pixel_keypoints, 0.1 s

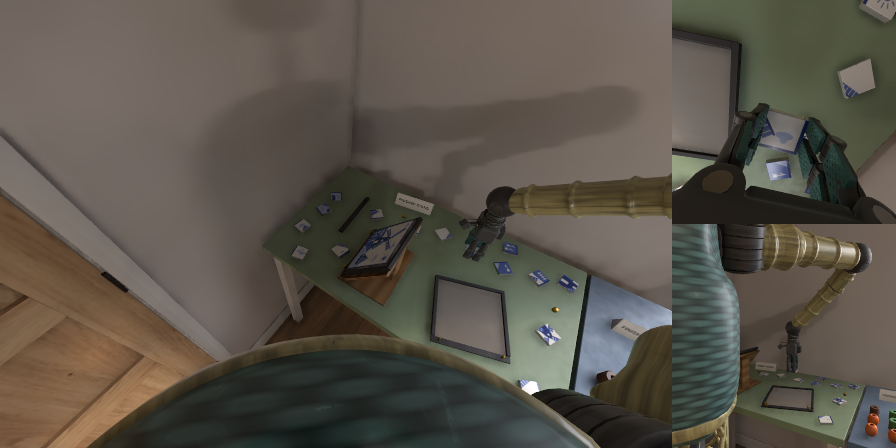R 470 85 953, 1 64 77, 39 -71 58, 49. Camera 883, 0 -64 -77

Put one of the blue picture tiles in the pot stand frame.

R646511484635554486630533484
